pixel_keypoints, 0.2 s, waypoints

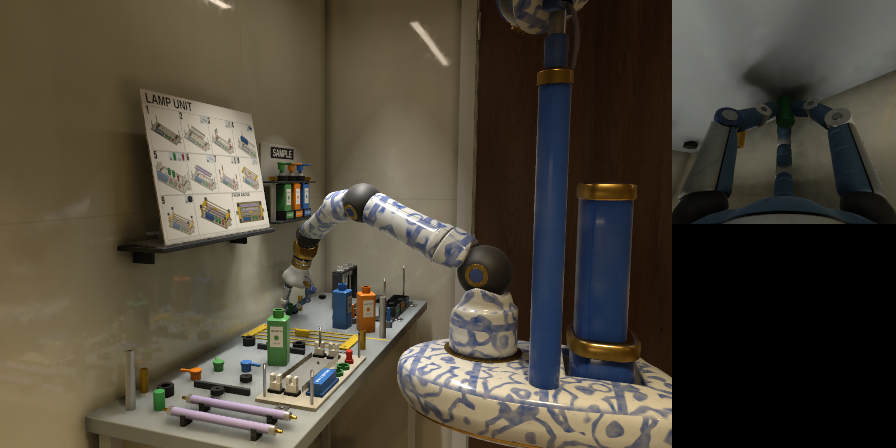R -144 258 1657, -25 90 36, -97 -23 -11, 14, tips 0 -15 146, 14 9 146, -12 7 145. Base. Camera 430, 0 -100 -8

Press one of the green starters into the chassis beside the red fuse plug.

R462569500461621500446617499t500529481i466480470m533481472 B500500500
